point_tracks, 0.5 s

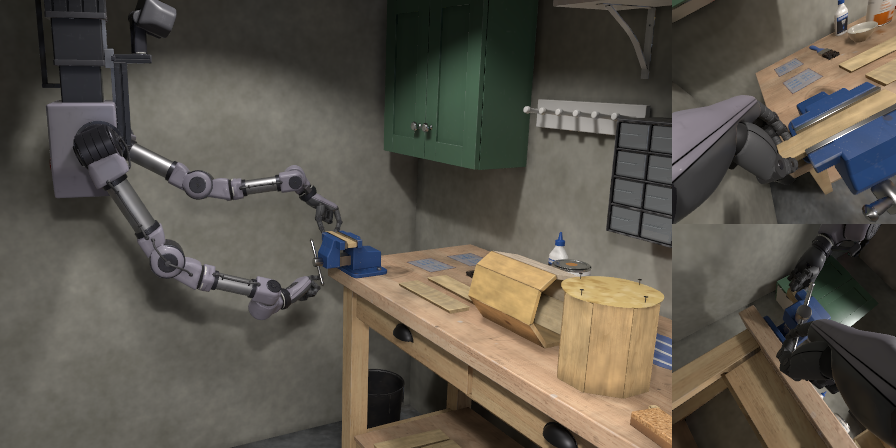R -56 237 2119, 75 44 50, 24 -88 42, 0, tips 33 78 94, 27 118 118, 5 41 64, -11 38 59, -27 36 54. L -22 27 2268, 9 100 1, -91 8 -41, 24, tips 15 -27 124, 22 -65 125, 5 -65 124, -12 -43 56, -28 -40 51. Base. Camera 1531, 1 -97 -22
0: (288.1, 282.2, 2.060)
1: (316.7, 300.1, 2.115)
2: (318.3, 294.3, 2.123)
3: (0.033, 0.078, 0.094)
4: (0.027, 0.118, 0.118)
5: (0.005, 0.041, 0.064)
6: (-0.011, 0.038, 0.059)
7: (-0.027, 0.036, 0.054)
10: (325.4, 195.9, 2.267)
11: (322.6, 231.4, 2.259)
12: (334.3, 230.2, 2.277)
13: (0.015, -0.027, 0.124)
14: (0.022, -0.065, 0.125)
15: (0.005, -0.065, 0.124)
16: (-0.012, -0.043, 0.056)
17: (-0.028, -0.040, 0.051)
base: (0.000, 0.000, 0.000)

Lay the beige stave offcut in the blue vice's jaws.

0: (290.8, 278.3, 2.036)
1: (320.5, 295.9, 2.088)
2: (322.1, 290.1, 2.096)
3: (0.033, 0.078, 0.095)
4: (0.026, 0.104, 0.124)
10: (325.7, 195.7, 2.266)
11: (325.0, 231.1, 2.261)
12: (332.6, 230.3, 2.273)
13: (0.019, -0.055, 0.114)
14: (0.021, -0.052, 0.121)
15: (0.005, -0.051, 0.119)
16: (-0.012, -0.042, 0.056)
